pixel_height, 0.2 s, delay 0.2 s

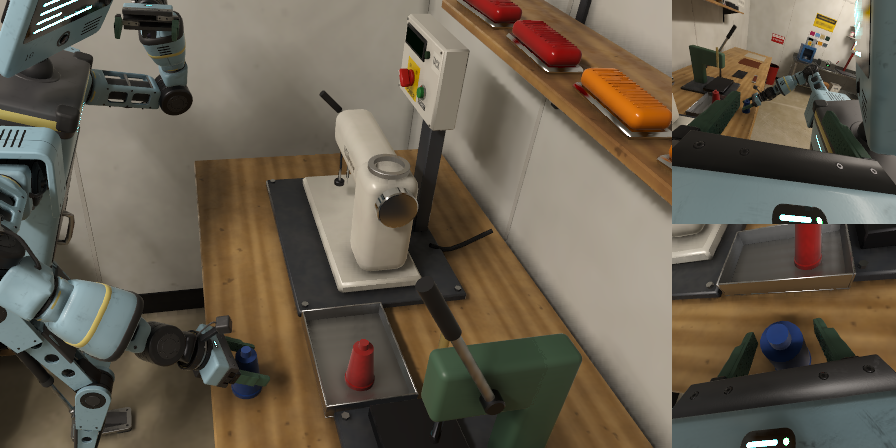R -97 915 814, 73 58 34, 43 -1 -90, 76. L -393 484 1377, 18 7 -98, -98 -4 -18, 110. Camera 953, 4 58 82, 100 -6 0

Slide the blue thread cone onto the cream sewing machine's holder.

R253363039500501500461 L145033469
